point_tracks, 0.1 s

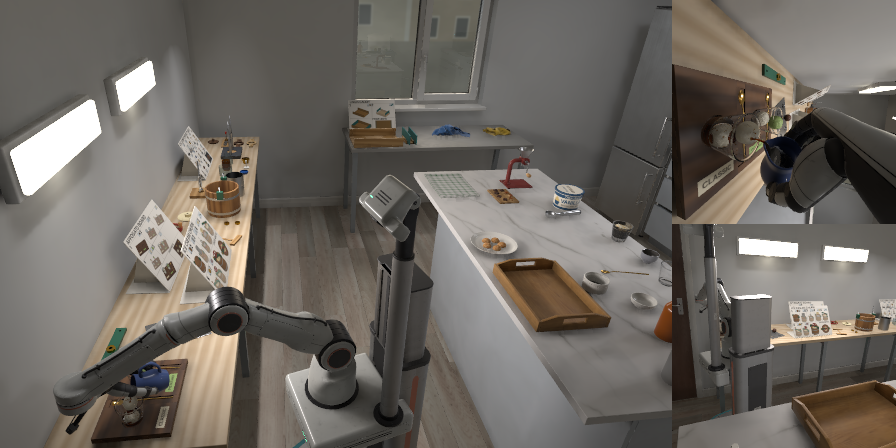R -575 482 1410, 60 38 70, -58 -39 72, 63, tips 22 25 177, 30 109 178, 6 110 178, -18 103 173, -39 119 155. Base. Camera 1242, 1 -88 -47
0: (109.9, 374.3, 1.326)
1: (151.0, 389.2, 1.381)
2: (143.2, 372.0, 1.440)
3: (0.022, 0.025, 0.177)
4: (0.030, 0.109, 0.178)
5: (0.006, 0.110, 0.178)
6: (-0.018, 0.103, 0.173)
7: (-0.039, 0.119, 0.155)
base: (0.000, 0.000, 0.000)

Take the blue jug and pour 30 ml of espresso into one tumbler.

0: (112.5, 372.0, 1.328)
1: (150.7, 388.0, 1.387)
2: (144.3, 374.0, 1.436)
3: (0.022, 0.049, 0.172)
4: (0.030, 0.096, 0.176)
5: (0.006, 0.100, 0.176)
6: (-0.018, 0.104, 0.173)
